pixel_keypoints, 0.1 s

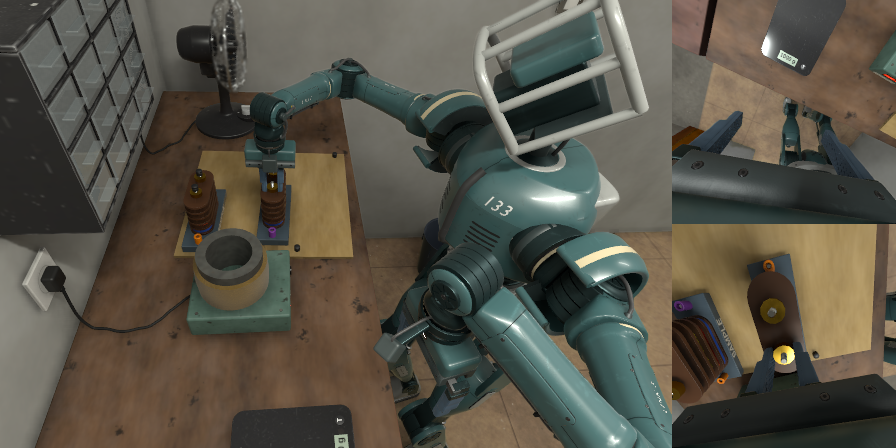R -154 -93 1049, -7 68 73, 100 2 8, 26. L 122 200 607, -7 68 73, -30 -71 64, 110. Base. Camera 1747, 6 -69 -72

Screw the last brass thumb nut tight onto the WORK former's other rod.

R434382501423441501448443500 L606645500 B500500500
